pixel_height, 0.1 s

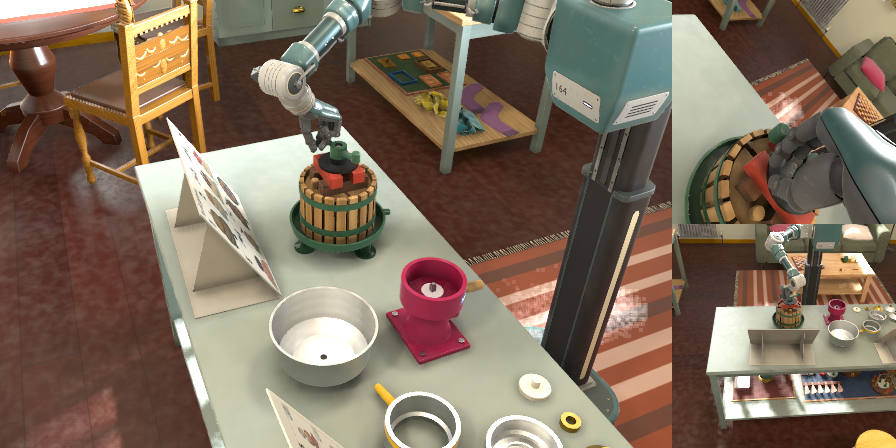R -35 719 1261, 0 100 1, 72 -1 70, 3, tips 15 36 124, 24 57 125, 6 51 123, -10 40 66, -21 39 59. Base. Camera 980, 1 60 80, 100 -1 0

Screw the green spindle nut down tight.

R318143259501502500508t500500500i501504501m501512505r500500500l500500501 B500500500
